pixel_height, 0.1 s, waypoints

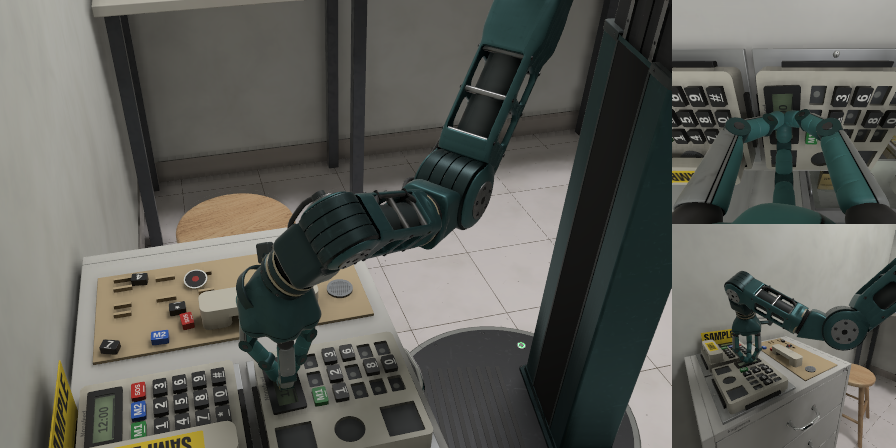R -69 638 574, -1 100 -1, 96 1 -28, 0, tips 0 -8 152, 7 4 152, -7 4 152. Base. Camera 696, 0 58 81, 100 0 0

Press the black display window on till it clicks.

R282378046500500499500t500504498i494496497m505497498 B500500500
